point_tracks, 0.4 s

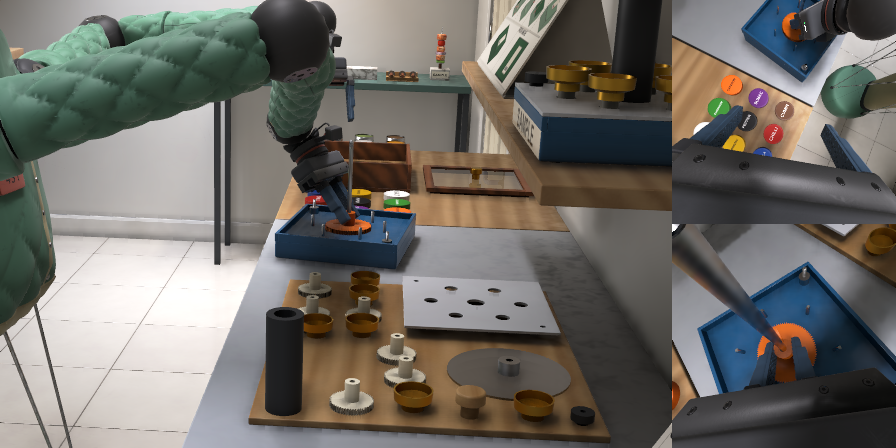R 22 -17 1842, 52 85 -13, -55 21 -81, 22. L -29 -226 2068, 7 97 -22, -98 2 -19, 110. Base. Camera 547, 3 -96 -27
0: (313.4, 159.5, 1.857)
1: (352.9, 211.6, 1.859)
2: (340.7, 216.3, 1.825)
10: (317.4, 60.0, 2.095)
11: (290.1, 114.3, 2.056)
12: (351.7, 114.2, 2.081)
base: (0.000, 0.000, 0.000)

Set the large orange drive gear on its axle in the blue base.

0: (312.9, 159.9, 1.858)
1: (355.6, 210.7, 1.869)
2: (336.8, 217.9, 1.816)
10: (317.5, 60.1, 2.095)
11: (290.2, 114.4, 2.056)
12: (351.8, 114.3, 2.081)
